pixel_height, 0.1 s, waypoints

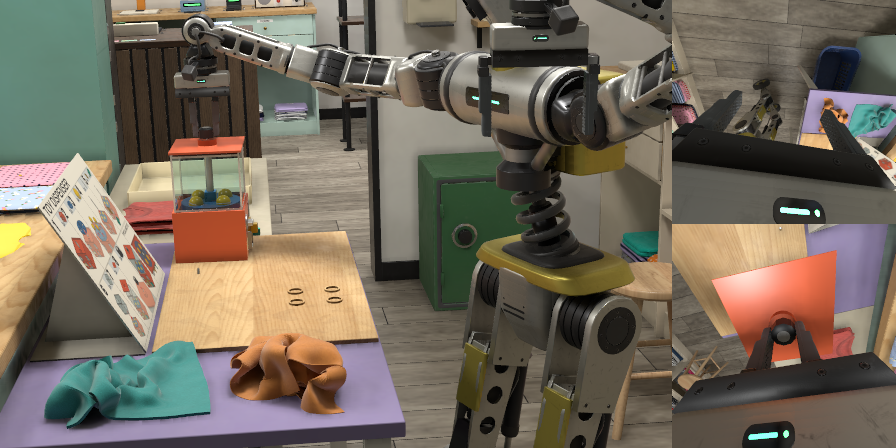R -287 424 2255, 1 100 0, -100 1 -6, 31. L 234 253 1307, 0 100 0, -100 0 7, 110. Base. Camera 697, -1 27 96, 100 4 0

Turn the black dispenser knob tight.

R204130273500531500469 L536124444 B500500500
